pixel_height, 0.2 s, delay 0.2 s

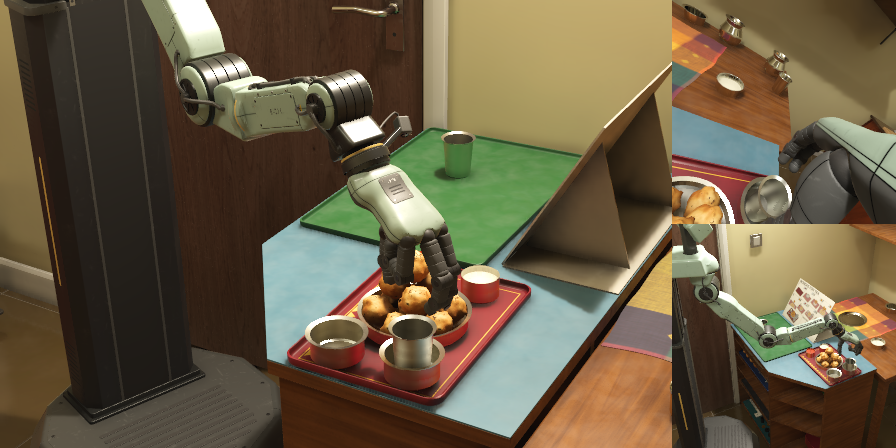R 78 728 1286, 0 100 0, 60 -1 -80, 75, tips 20 8 149, 31 103 150, 8 103 150, -13 50 74. Camera 861, -2 44 90, 100 3 0

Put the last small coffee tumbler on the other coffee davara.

R422241148501500501503t500499500i500502500m500502500r500499506
